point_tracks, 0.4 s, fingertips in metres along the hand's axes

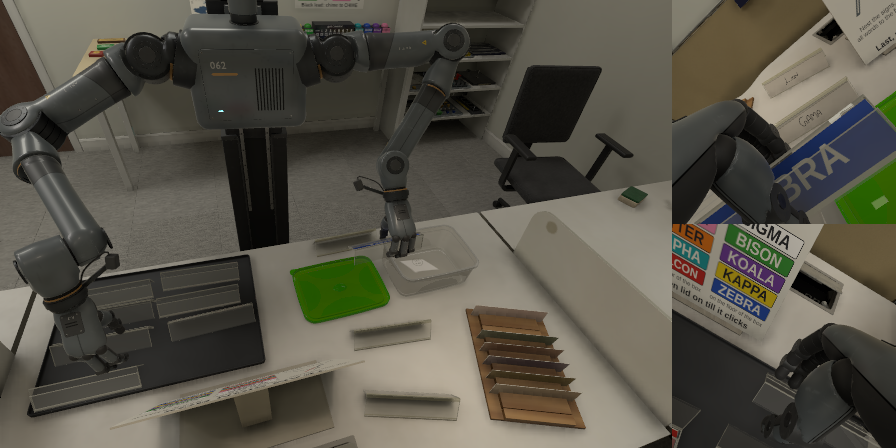R -441 242 731, 3 48 88, 26 84 -47, 40, tips 17 18 124, 26 74 125, 6 75 124, -13 40 67. L 144 71 945, -6 75 66, -30 -65 70, 46, tips 16 9 122, 24 -53 122, 6 -52 120, -13 -51 116. Base. Camera 814, 7 -73 -68
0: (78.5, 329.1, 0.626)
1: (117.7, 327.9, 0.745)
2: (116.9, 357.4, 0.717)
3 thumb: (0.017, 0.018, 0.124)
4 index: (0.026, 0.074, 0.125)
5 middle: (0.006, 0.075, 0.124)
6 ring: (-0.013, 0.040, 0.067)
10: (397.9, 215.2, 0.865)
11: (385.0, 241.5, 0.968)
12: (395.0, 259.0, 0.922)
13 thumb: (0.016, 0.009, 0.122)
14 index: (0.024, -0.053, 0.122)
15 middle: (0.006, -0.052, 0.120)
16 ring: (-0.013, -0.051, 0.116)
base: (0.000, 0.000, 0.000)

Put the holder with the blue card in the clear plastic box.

0: (78.5, 329.3, 0.626)
1: (117.6, 328.2, 0.745)
2: (116.8, 357.5, 0.717)
3 thumb: (0.017, 0.019, 0.124)
4 index: (0.026, 0.074, 0.124)
5 middle: (0.006, 0.076, 0.124)
6 ring: (-0.013, 0.040, 0.066)
10: (429.4, 204.3, 0.904)
11: (414.7, 232.0, 1.002)
12: (423.2, 244.7, 0.967)
13 thumb: (0.015, -0.001, 0.125)
14 index: (0.024, -0.049, 0.120)
15 middle: (0.006, -0.049, 0.118)
16 ring: (-0.013, -0.048, 0.115)
